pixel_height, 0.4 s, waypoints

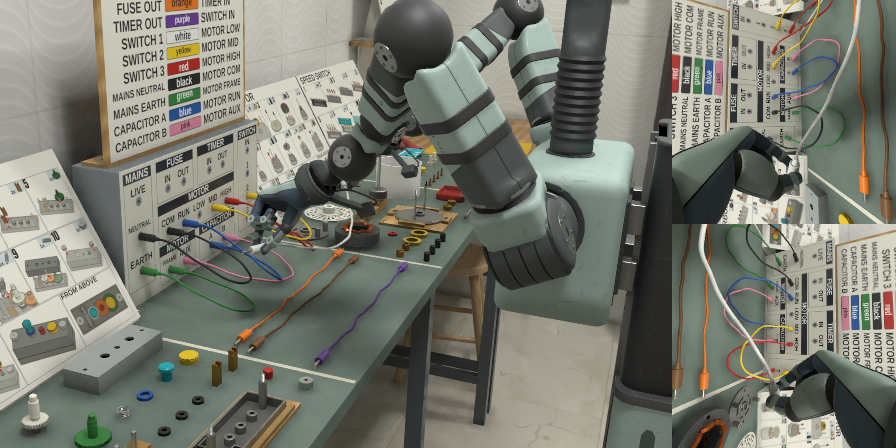R 29 413 1469, -11 84 53, -99 -7 -10, 1, tips 12 30 105, 13 50 106, 6 37 55, -8 35 49. L -102 424 1151, -45 84 -30, 64 7 -76, 2, tips 13 -29 104, 14 -50 104, 5 -37 56, -8 -35 49. Base. Camera 566, 1 32 95, 100 -3 0

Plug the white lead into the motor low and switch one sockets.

R328168175495455506499t501513496i502487496m500501499r500501498 L260215162508543502498t500493498i501508498m500499498r500499498 B500500500
